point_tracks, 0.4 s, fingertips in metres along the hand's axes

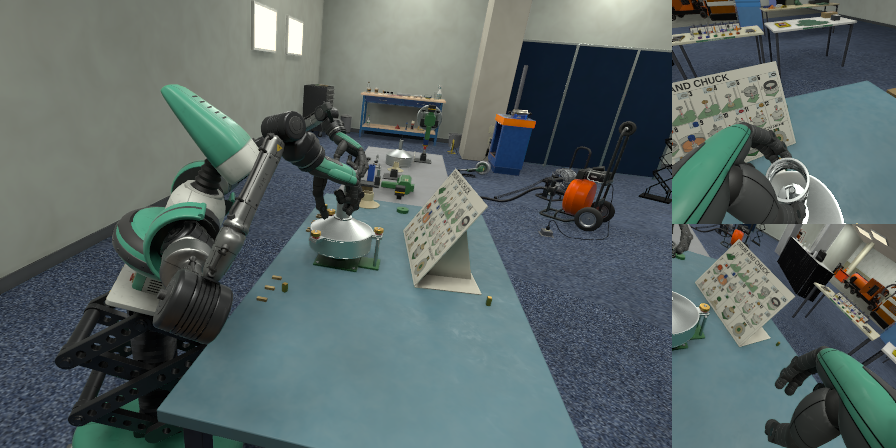R 1 -29 835, 2 86 51, 91 -23 35, 36, tips 15 21 125, 23 72 126, 6 72 125, -10 40 66, -21 39 60. L 36 -155 1222, -18 97 -19, -98 -15 15, 48, tips 15 -14 124, 24 -76 125, 6 -77 125, -11 -42 56, -22 -42 51. Base. Camera 598, 8 -93 -37
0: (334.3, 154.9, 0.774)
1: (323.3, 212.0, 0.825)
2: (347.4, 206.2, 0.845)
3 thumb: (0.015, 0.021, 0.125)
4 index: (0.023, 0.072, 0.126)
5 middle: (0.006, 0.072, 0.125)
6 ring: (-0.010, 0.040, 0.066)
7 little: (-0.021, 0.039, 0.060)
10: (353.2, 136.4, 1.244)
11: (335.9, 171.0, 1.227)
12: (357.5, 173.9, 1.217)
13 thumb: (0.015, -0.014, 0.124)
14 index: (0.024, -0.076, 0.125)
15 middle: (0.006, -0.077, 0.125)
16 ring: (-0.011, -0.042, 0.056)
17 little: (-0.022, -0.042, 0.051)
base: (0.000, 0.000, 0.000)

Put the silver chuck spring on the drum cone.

0: (334.4, 154.9, 0.774)
1: (323.4, 211.9, 0.825)
2: (347.5, 206.2, 0.845)
3 thumb: (0.014, 0.021, 0.125)
10: (352.6, 138.9, 1.245)
11: (337.7, 173.9, 1.226)
12: (354.4, 176.2, 1.218)
13 thumb: (0.016, -0.026, 0.123)
14 index: (0.023, -0.070, 0.125)
15 middle: (0.006, -0.071, 0.124)
16 ring: (-0.011, -0.043, 0.056)
17 little: (-0.021, -0.041, 0.052)
